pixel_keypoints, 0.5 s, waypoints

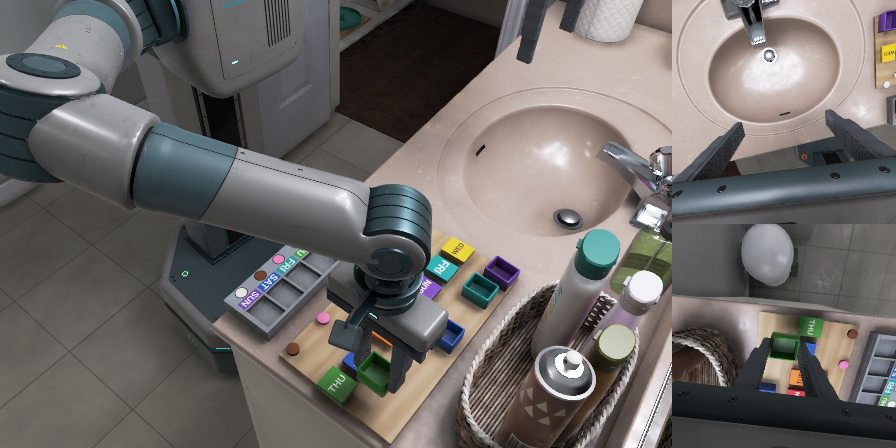R 55 183 701, 1 68 74, -76 -47 44, 43. L 356 -313 933, 0 67 74, -70 53 -48, 128. Camera 726, 0 -67 -74

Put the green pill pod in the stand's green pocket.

R487445688503544673474518662 L731127500686247500731199500
